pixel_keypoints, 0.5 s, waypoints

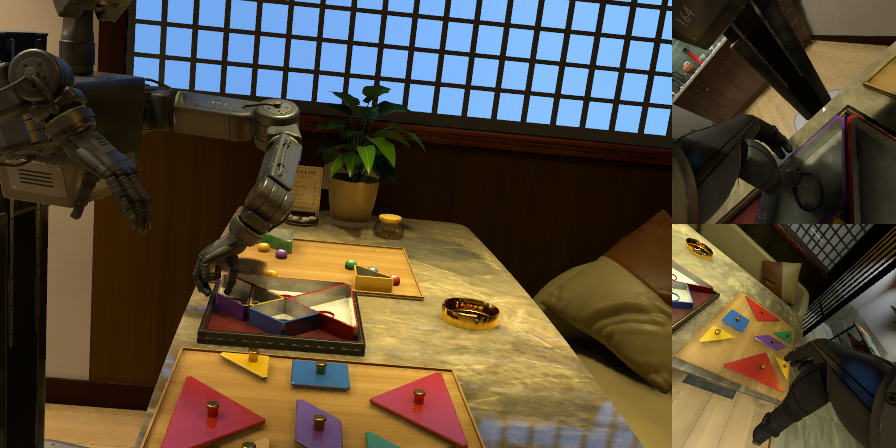R -303 -8 1096, -10 97 23, 97 15 -20, 81, tips 13 -10 103, 18 89 104, 3 90 105, -11 90 102, -24 88 86. L -224 123 1543, -3 97 23, 100 3 1, 24, tips 13 -21 104, 20 -57 105, 5 -57 105, -8 -34 52, -18 -34 48. Base. Camera 539, 10 -97 -23

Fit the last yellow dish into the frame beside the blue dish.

R278357500 L381500500395592500369591500t500501500i500500500r500500503l501501502 B500500500
